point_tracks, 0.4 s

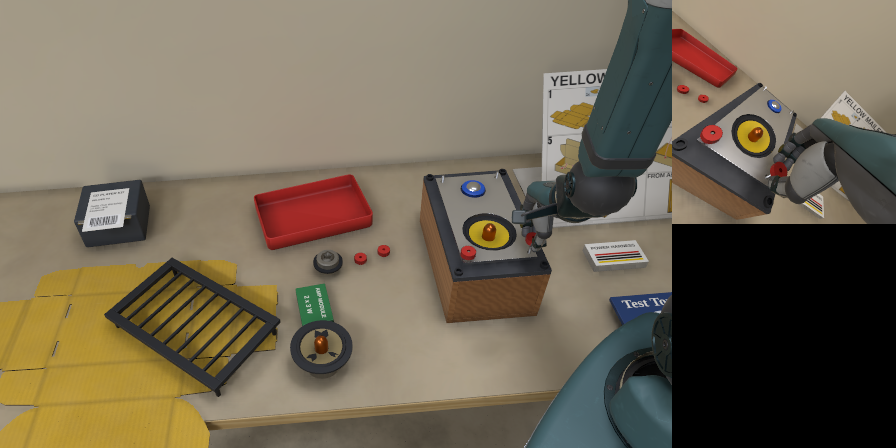R 315 22 937, 3 72 70, 4 -70 72, 16, tips 14 32 124, 23 63 125, 6 63 125. Base. Camera 839, -3 -72 -69
0: (549.4, 178.5, 0.854)
1: (535.1, 244.7, 0.924)
2: (530.4, 228.5, 0.950)
3: (0.014, 0.032, 0.124)
4: (0.023, 0.063, 0.125)
5: (0.006, 0.063, 0.125)
base: (0.000, 0.000, 0.000)

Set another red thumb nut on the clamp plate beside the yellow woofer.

0: (547.4, 182.4, 0.857)
1: (532.4, 244.7, 0.933)
2: (529.7, 235.1, 0.948)
3: (0.015, 0.039, 0.122)
4: (0.023, 0.059, 0.124)
5: (0.006, 0.059, 0.123)
